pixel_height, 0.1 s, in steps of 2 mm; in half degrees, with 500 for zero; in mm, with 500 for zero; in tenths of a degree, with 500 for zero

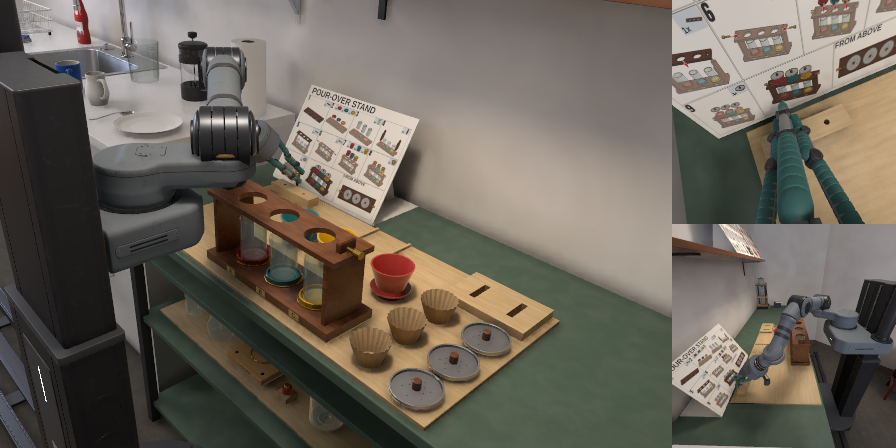R -79 659 1574, 59 71 39, 77 -35 -53, 18. Base. Camera 1500, 2 46 89, 100 -5 0

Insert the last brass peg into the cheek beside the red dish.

R295169429500500500491 B500500500
